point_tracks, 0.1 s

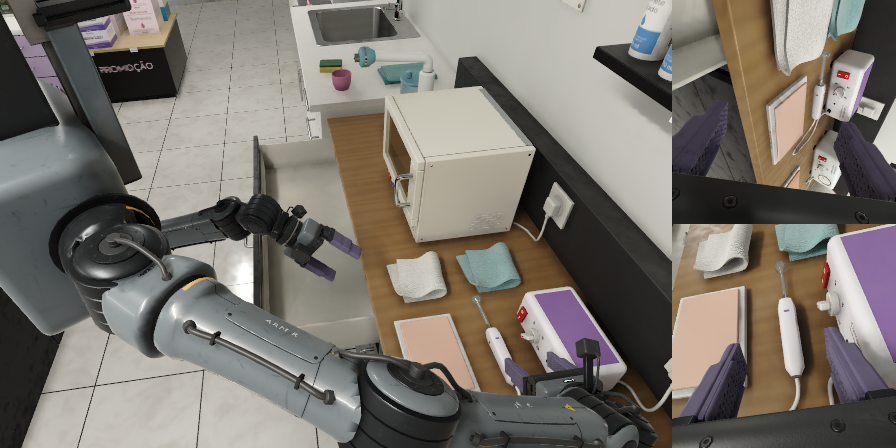R 349 251 776, -9 -13 99, 99 -12 8, 69. L 14 87 963, 82 51 25, 53 -53 -66, 94. Base. Camera 1700, -4 -73 -68
0: (573.7, 399.4, 0.657)
1: (507.0, 367.4, 0.772)
2: (554.6, 360.2, 0.779)
10: (295.4, 235.0, 0.933)
11: (355.7, 249.7, 0.925)
12: (327.8, 274.1, 1.001)
base: (0.000, 0.000, 0.000)

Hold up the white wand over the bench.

0: (571.5, 398.0, 0.662)
1: (505.6, 366.6, 0.777)
2: (553.0, 359.3, 0.784)
10: (295.4, 235.2, 0.934)
11: (355.7, 249.8, 0.926)
12: (327.9, 274.2, 1.001)
base: (0.000, 0.000, -0.001)
